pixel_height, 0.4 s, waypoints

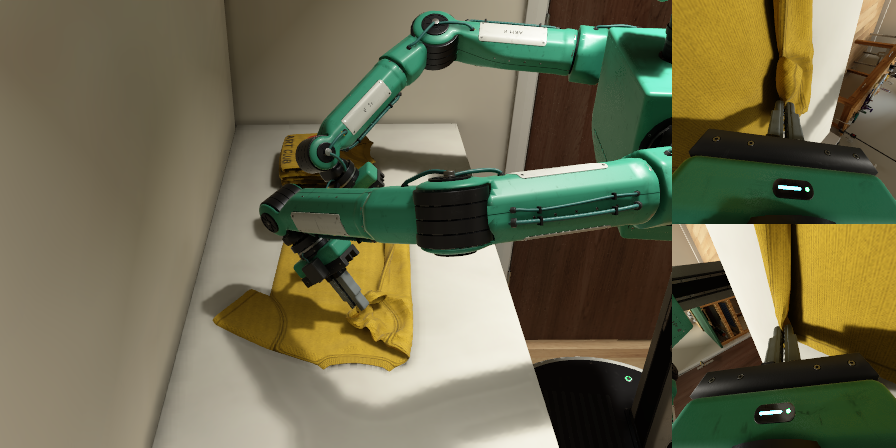R 106 826 1292, 71 70 -4, -70 71 3, 3. L 34 821 1009, 60 72 -35, 62 -70 -36, 4. Base. Camera 862, 0 54 84, 100 1 0

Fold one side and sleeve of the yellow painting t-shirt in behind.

R389217036500500500498 L356303038499502499498 B500500500
